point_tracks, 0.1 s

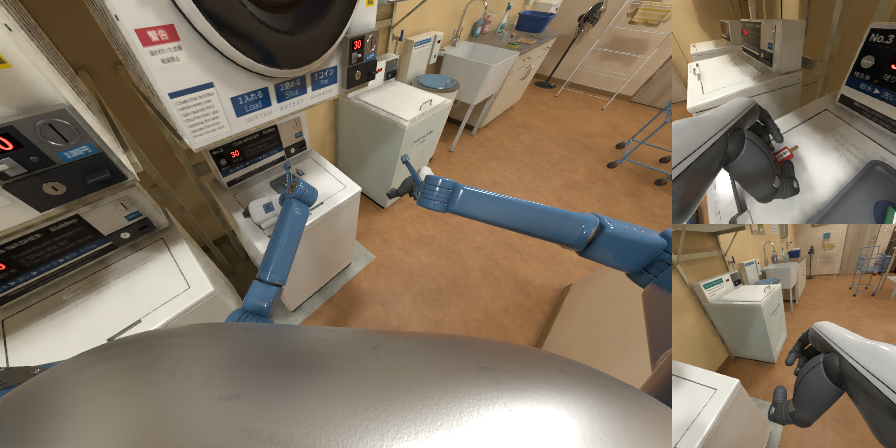R 226 -132 825, -43 11 90, 74 -52 42, 26, tips 24 33 155, 23 100 156, 9 62 105, -14 57 94, -30 55 84. L -294 -50 928, -26 12 96, 90 -33 29, 22, tips 24 -36 154, 24 -97 157, 9 -62 106, -14 -57 94, -30 -56 85. Camera 708, 0 -63 -78
0: (421.6, 177.8, 0.718)
1: (392.3, 190.0, 0.815)
2: (400.2, 184.3, 0.835)
3: (0.024, 0.033, 0.155)
4: (0.023, 0.100, 0.156)
5: (0.009, 0.062, 0.105)
6: (-0.014, 0.057, 0.094)
7: (-0.030, 0.055, 0.084)
10: (262.5, 205.4, 0.813)
11: (268.9, 209.4, 0.934)
12: (258.9, 212.6, 0.922)
13: (0.024, -0.036, 0.154)
14: (0.024, -0.097, 0.157)
15: (0.009, -0.062, 0.106)
16: (-0.014, -0.057, 0.094)
17: (-0.030, -0.056, 0.085)

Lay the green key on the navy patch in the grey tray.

0: (421.6, 177.8, 0.718)
1: (392.2, 190.0, 0.815)
2: (400.2, 184.3, 0.835)
3: (0.024, 0.034, 0.155)
5: (0.009, 0.062, 0.104)
6: (-0.014, 0.058, 0.094)
7: (-0.031, 0.056, 0.084)
10: (261.8, 206.2, 0.817)
11: (268.3, 210.0, 0.938)
12: (258.4, 213.2, 0.926)
14: (0.024, -0.098, 0.157)
